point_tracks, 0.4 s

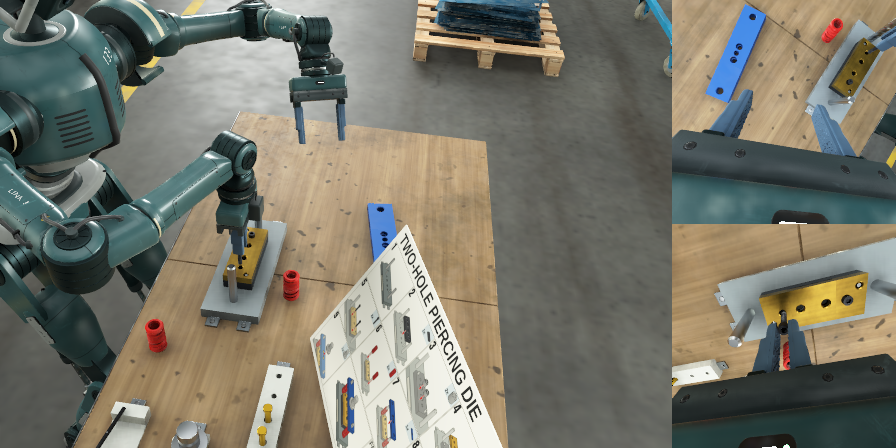R -180 39 1178, -5 75 66, 14 -65 75, 11. L -29 -180 1289, 8 98 16, -97 11 -22, 72. Base. Camera 925, 6 -75 -66
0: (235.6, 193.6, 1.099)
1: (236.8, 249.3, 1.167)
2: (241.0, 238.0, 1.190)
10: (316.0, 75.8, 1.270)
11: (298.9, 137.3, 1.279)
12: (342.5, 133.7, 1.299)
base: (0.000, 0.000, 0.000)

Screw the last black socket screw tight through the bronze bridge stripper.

0: (235.9, 195.5, 1.101)
1: (237.7, 249.0, 1.172)
2: (240.4, 241.8, 1.187)
10: (316.0, 75.7, 1.270)
11: (298.9, 137.2, 1.279)
12: (342.5, 133.6, 1.299)
